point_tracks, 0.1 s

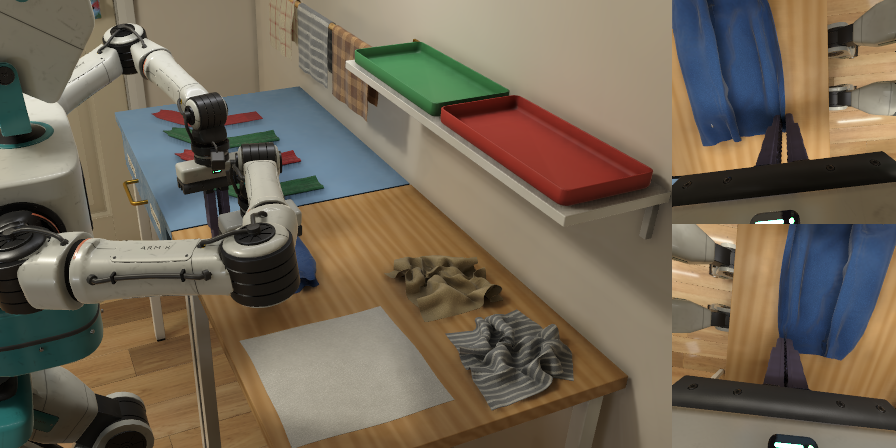R -128 118 1317, -3 82 57, 91 -22 36, 2. L -222 32 1468, 4 90 43, -90 22 -38, 8. Base. Camera 1554, 0 -87 -50
0: (259.8, 235.0, 1.249)
1: (255.6, 292.8, 1.313)
2: (267.4, 289.6, 1.321)
10: (213.7, 182.0, 1.416)
11: (213.4, 240.9, 1.463)
12: (227.2, 237.7, 1.473)
base: (0.000, 0.000, 0.000)

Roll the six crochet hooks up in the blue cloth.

0: (261.2, 236.8, 1.251)
1: (256.7, 294.6, 1.315)
2: (268.8, 291.5, 1.323)
10: (215.2, 182.9, 1.420)
11: (214.9, 241.7, 1.466)
12: (228.3, 238.5, 1.476)
